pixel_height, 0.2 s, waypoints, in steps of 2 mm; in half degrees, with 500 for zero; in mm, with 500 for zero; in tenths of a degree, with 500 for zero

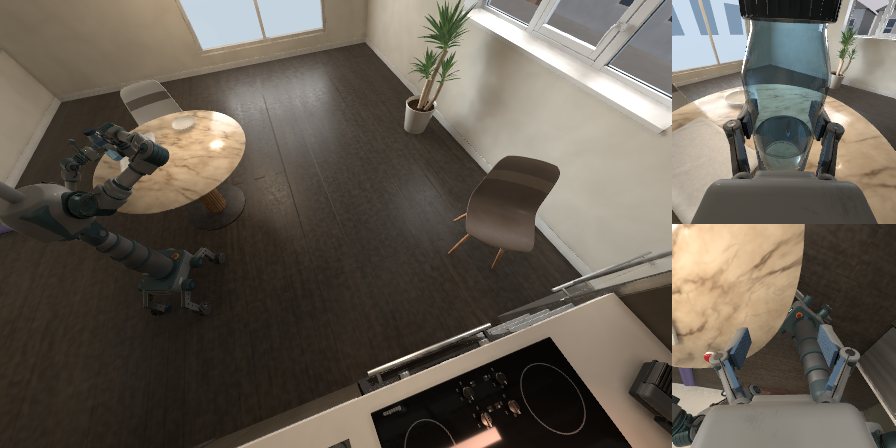R -1124 882 941, 1 100 -1, 64 -1 -77, 85. L -1446 877 1134, 52 0 85, 85 1 -52, 66. Base. Camera 1948, -3 86 51, 100 4 0

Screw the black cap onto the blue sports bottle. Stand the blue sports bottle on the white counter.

R144164533500500500500 L106142536500500500490 B500500500
